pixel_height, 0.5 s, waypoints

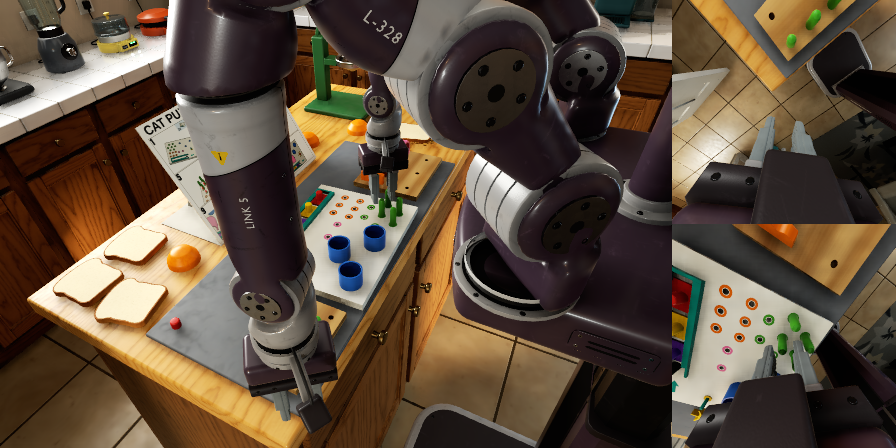R 72 556 777, 1 100 0, 98 -1 18, 27. L -74 505 273, -1 100 1, 98 0 19, 27. Base. Camera 640, -4 63 77, 100 6 0

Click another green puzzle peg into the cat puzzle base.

R416165124501501499500 L312331115500499500500 B500500500
